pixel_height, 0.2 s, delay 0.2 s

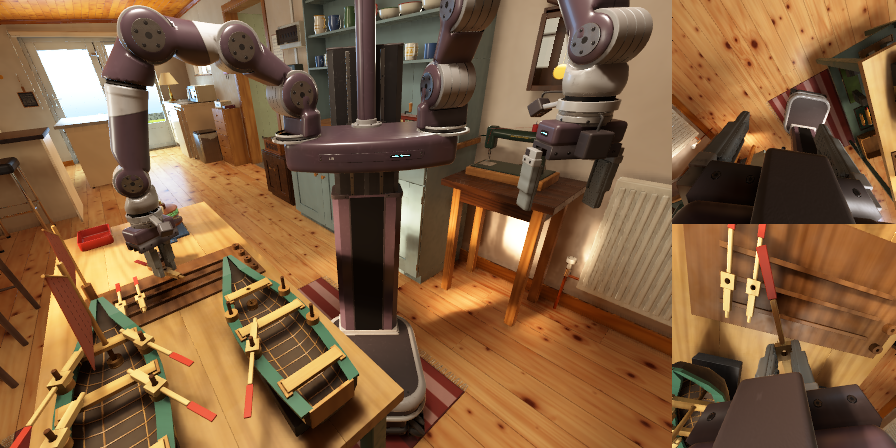R -439 404 600, -1 100 -1, 45 1 89, 21. L 349 210 453, 0 100 0, -100 0 4, 94. Base. Camera 519, -3 46 89, 100 6 0

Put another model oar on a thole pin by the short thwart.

R190258168500404500492 L558199310500500500500 B500500500
